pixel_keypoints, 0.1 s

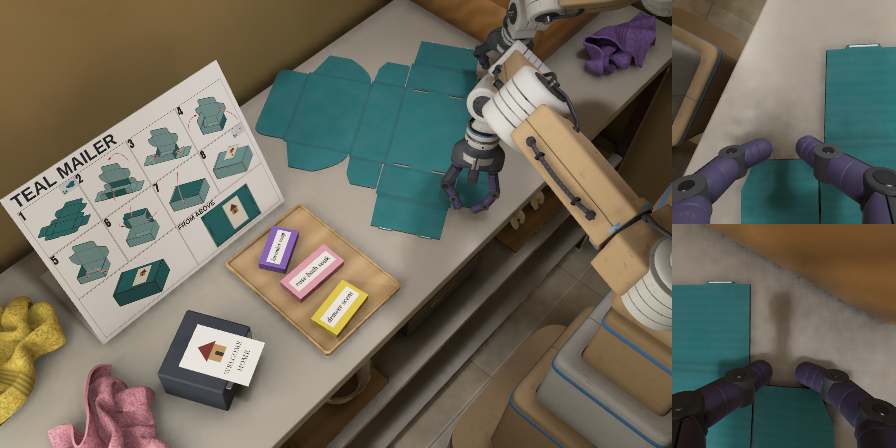R 341 -338 1619, -8 22 97, 95 30 1, 16, tips 0 -16 146, 0 16 147. L 245 -36 1404, -5 73 68, -97 -20 14, 16, tips 0 16 146, 0 -16 146. Base. Camera 1150, 1 -58 -81

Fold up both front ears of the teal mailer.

R673233505646266504664274505t500500500i500500500 L641398506618470506640476506t500500500i500500500 B500500500
